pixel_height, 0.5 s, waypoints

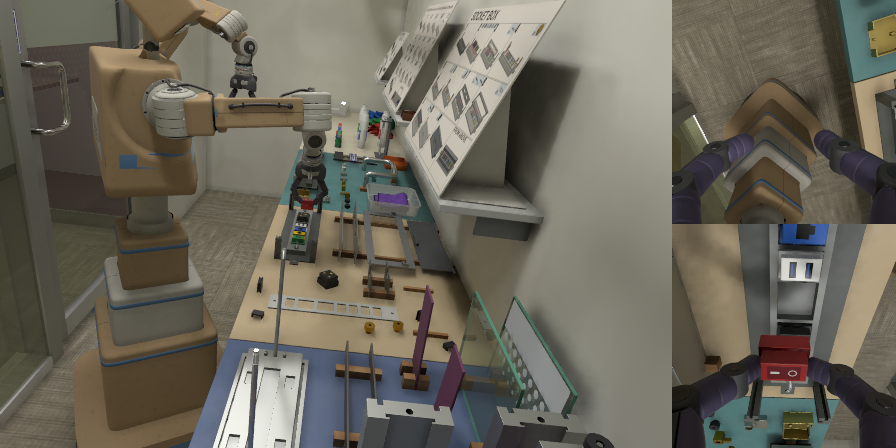R -25 525 1351, 0 95 30, -100 0 2, 28, tips 0 -23 145, 0 22 146. L -286 344 1595, 0 100 0, 96 0 -27, 45, tips 0 31 146, 0 -31 146. Base. Camera 627, 5 40 91, 99 -12 0

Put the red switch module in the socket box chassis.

R304201071501500499485t500514495i500479492 L241117282500500500499t500500500i500500500 B500500500
